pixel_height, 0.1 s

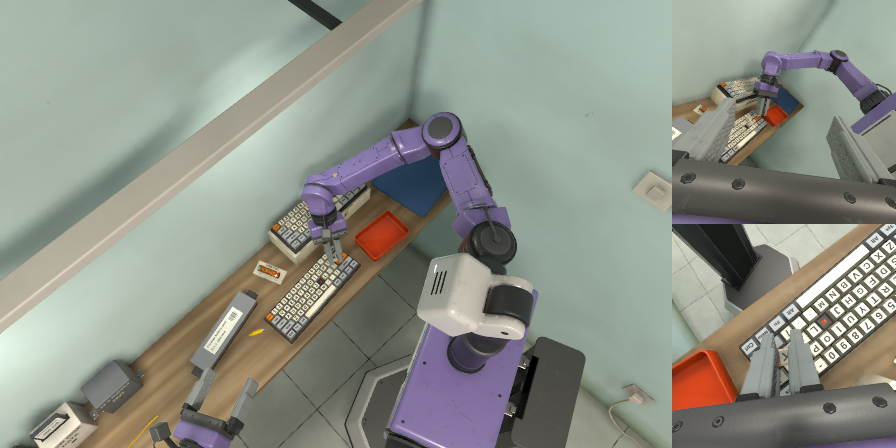R -37 1292 542, 18 84 -52, -95 0 -32, 15. L -227 991 166, 34 14 93, 88 -41 -26, 94. Base. Camera 1376, -2 89 45, 100 3 0

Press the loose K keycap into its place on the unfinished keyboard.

R329264079500475500498 L228380385 B500500500
